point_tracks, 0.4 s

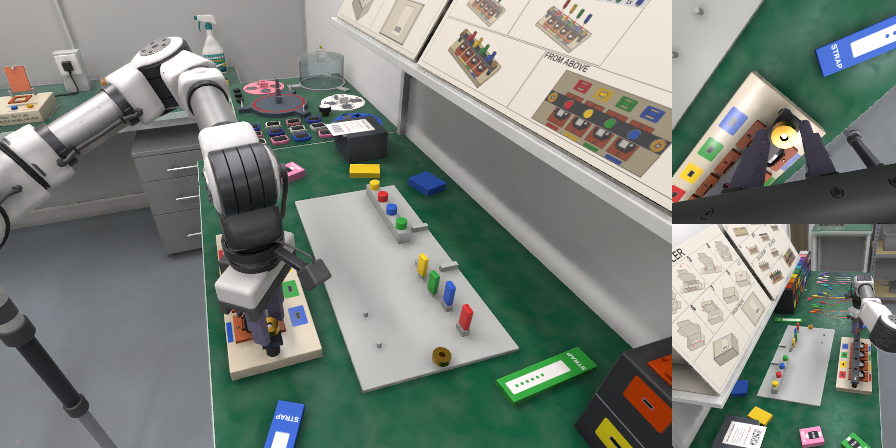R -90 133 542, 2 80 60, -33 57 -75, 33. Base. Camera 506, -2 -80 -59
0: (255.5, 255.2, 0.470)
1: (276.5, 308.2, 0.562)
2: (258.4, 338.1, 0.522)
base: (0.000, 0.000, 0.000)

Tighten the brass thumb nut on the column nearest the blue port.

0: (256.5, 254.4, 0.471)
1: (260.2, 309.5, 0.561)
2: (277.2, 335.6, 0.525)
